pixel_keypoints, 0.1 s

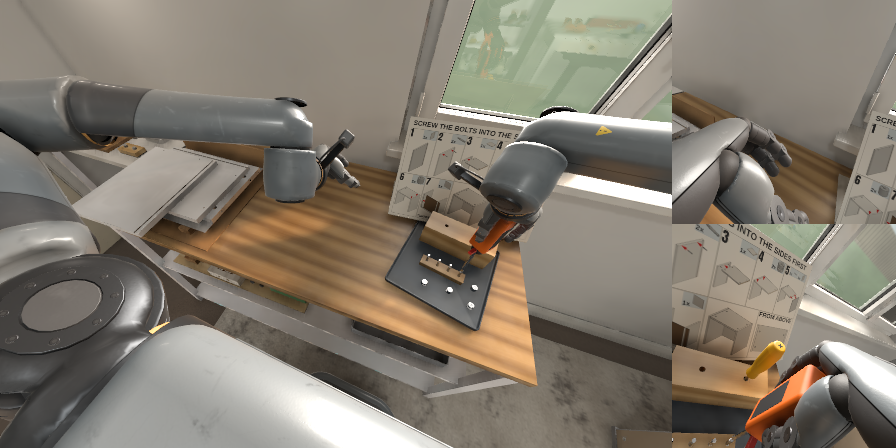R 328 16 503, 2 65 76, 87 -39 31, 36, tips 18 21 124, 26 73 125, 6 73 124, -14 66 121. L 25 -113 536, 64 21 74, 42 71 -57, 49, tips 17 -14 124, 27 -79 125, 6 -80 125, -16 -81 121. Base. Head 23 51. Camera 1374, 0 -63 -78

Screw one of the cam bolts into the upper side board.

R688441481647512489661500480t505534489i498476493m500489497r500500500 L472389499518439496503410503t500500500i500500500m500500500r500500500
